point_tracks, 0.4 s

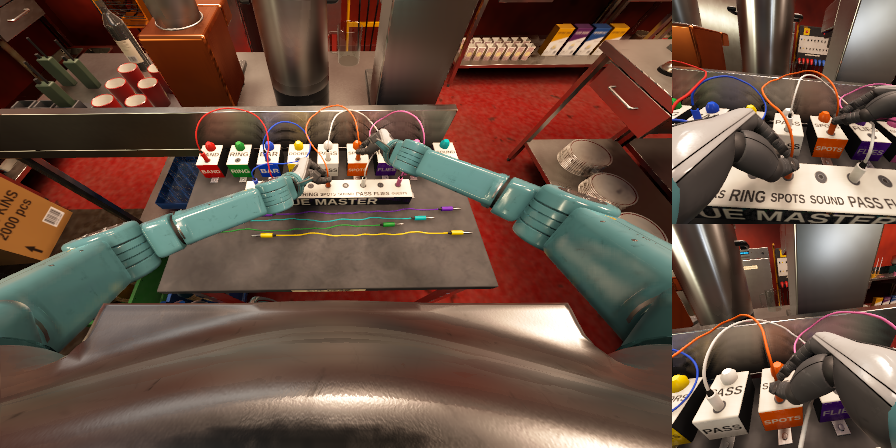R 77 -230 694, -65 6 75, 40 -81 42, 0, tips 17 38 124, 17 55 126, 7 45 63. L -29 -140 668, 67 9 74, 35 83 -43, 0, tips 17 -37 124, 16 -53 126, 6 -45 63. Base. Head 0 62. Camera 611, 0 -47 -88
0: (392.8, 134.6, 0.604)
1: (358.7, 150.8, 0.690)
2: (361.0, 146.5, 0.698)
3: (0.017, 0.038, 0.124)
4: (0.017, 0.055, 0.126)
5: (0.007, 0.045, 0.063)
10: (292.5, 164.6, 0.580)
11: (326.3, 178.6, 0.664)
12: (324.0, 173.7, 0.672)
13: (0.017, -0.037, 0.124)
14: (0.016, -0.053, 0.126)
15: (0.006, -0.045, 0.063)
base: (0.000, 0.000, 0.000)
head: (-0.001, 1.084)

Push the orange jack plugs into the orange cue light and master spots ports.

0: (402.4, 128.2, 0.575)
1: (365.5, 148.6, 0.660)
2: (369.4, 141.0, 0.674)
3: (0.014, 0.025, 0.125)
4: (0.015, 0.068, 0.126)
5: (0.007, 0.044, 0.069)
10: (282.7, 160.1, 0.554)
11: (319.1, 178.4, 0.636)
12: (315.5, 169.8, 0.651)
13: (0.015, -0.026, 0.125)
14: (0.015, -0.067, 0.125)
15: (0.006, -0.043, 0.070)
head: (-0.001, 1.081)
